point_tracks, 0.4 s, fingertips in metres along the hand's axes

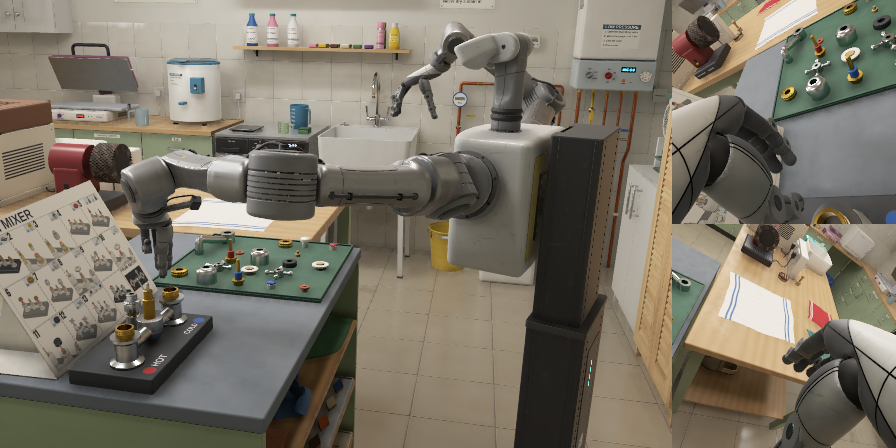R 228 -323 1906, -1 96 28, -86 -16 49, 104, tips 9 -10 133, 25 112 135, 7 113 135, -11 113 131. L -355 88 1342, -1 95 30, 24 29 -92, 29, tips 15 -29 133, 26 -73 135, 6 -75 135, -11 -44 70. Base. Camera 1464, 2 -96 -28
0: (415.0, 70.3, 1.872)
1: (432.6, 114.1, 1.875)
2: (393.9, 110.9, 1.936)
3 thumb: (0.009, -0.010, 0.133)
4 index: (0.025, 0.112, 0.135)
5 middle: (0.007, 0.113, 0.135)
6 ring: (-0.011, 0.113, 0.131)
10: (158.3, 209.8, 1.306)
11: (162.4, 270.1, 1.320)
12: (162.4, 261.8, 1.364)
13 thumb: (0.015, -0.029, 0.133)
14 index: (0.026, -0.073, 0.135)
15 middle: (0.006, -0.075, 0.135)
16 ring: (-0.011, -0.044, 0.070)
base: (0.000, 0.000, 0.000)

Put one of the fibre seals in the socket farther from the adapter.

0: (415.0, 70.3, 1.872)
1: (432.7, 114.1, 1.875)
2: (393.9, 110.9, 1.936)
10: (199.0, 208.3, 1.387)
11: (198.8, 265.7, 1.396)
12: (204.2, 257.5, 1.446)
13 thumb: (0.014, -0.026, 0.134)
14 index: (0.026, -0.075, 0.136)
15 middle: (0.006, -0.075, 0.136)
16 ring: (-0.011, -0.044, 0.071)
